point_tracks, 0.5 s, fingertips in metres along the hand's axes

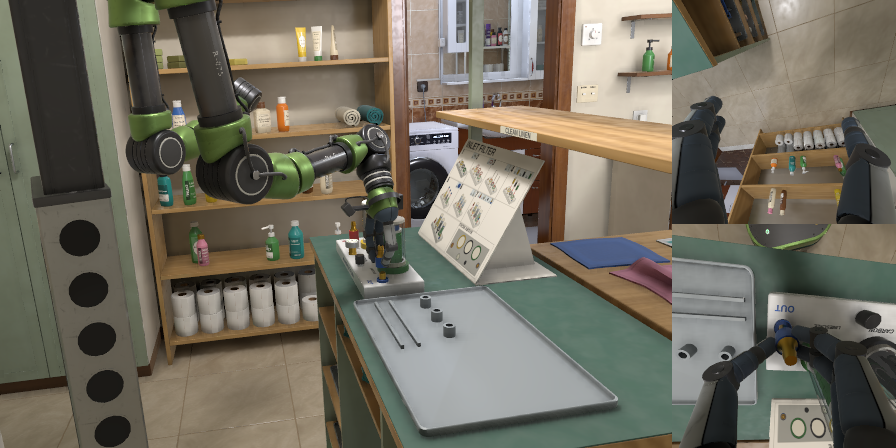R 97 70 1253, 3 95 31, -35 -28 89, 14, tips 0 -15 144, 12 17 146, -12 16 146. L -283 -141 1706, 15 90 41, -97 7 21, 126, tips 0 75 145, 12 -74 147, -12 -74 147. Base. Camera 1345, -5 -96 -26
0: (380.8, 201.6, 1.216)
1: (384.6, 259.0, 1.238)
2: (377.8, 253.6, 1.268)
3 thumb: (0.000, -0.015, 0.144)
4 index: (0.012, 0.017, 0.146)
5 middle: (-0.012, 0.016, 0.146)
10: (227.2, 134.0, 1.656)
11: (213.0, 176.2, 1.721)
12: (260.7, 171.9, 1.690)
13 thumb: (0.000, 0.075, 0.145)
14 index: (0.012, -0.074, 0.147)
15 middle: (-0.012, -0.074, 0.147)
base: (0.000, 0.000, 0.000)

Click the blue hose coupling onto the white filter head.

0: (382.1, 207.1, 1.214)
1: (383.7, 262.9, 1.245)
2: (379.7, 259.4, 1.263)
3 thumb: (0.000, 0.001, 0.138)
4 index: (0.012, 0.001, 0.140)
5 middle: (-0.012, 0.002, 0.141)
10: (227.1, 134.0, 1.656)
11: (212.9, 176.1, 1.721)
12: (260.6, 171.9, 1.690)
